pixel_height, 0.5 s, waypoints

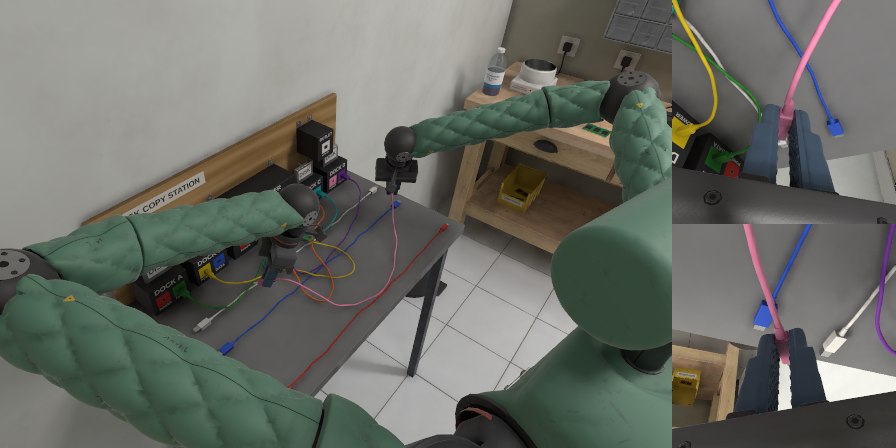R 185 797 1080, 2 94 34, -100 0 5, 10. L -131 767 698, -34 94 -8, 22 -1 -98, 10. Camera 875, 2 65 76, 100 -3 0

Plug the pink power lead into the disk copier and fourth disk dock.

R369182079500439501490 L298220121501567499490
